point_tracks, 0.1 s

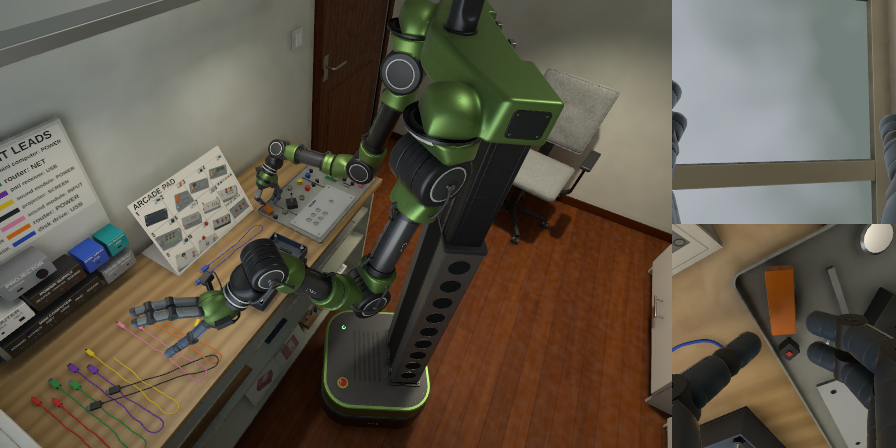R -275 -94 1617, -5 69 72, 77 -43 47, 30, tips 0 -24 145, 12 23 147, -12 23 147. L -328 204 725, -89 37 -26, 5 65 76, 126, tips 0 75 145, 12 -74 147, -12 -74 147. Base. Camera 1184, 7 -69 -72
0: (265.7, 177.2, 1.531)
1: (262.7, 202.4, 1.605)
2: (273.1, 197.6, 1.628)
3: (0.000, -0.024, 0.145)
4: (0.012, 0.023, 0.147)
5: (-0.012, 0.023, 0.147)
10: (219.7, 306.2, 0.755)
11: (171.0, 350.1, 0.780)
12: (139.4, 314.9, 0.669)
13: (0.000, 0.075, 0.145)
14: (0.012, -0.074, 0.147)
15: (-0.012, -0.074, 0.147)
base: (0.000, 0.000, 0.000)

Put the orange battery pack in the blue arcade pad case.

0: (266.5, 176.9, 1.535)
1: (263.1, 201.9, 1.610)
2: (273.7, 197.2, 1.633)
3: (0.000, -0.024, 0.146)
10: (220.7, 306.1, 0.754)
11: (171.6, 350.3, 0.777)
12: (140.7, 314.9, 0.667)
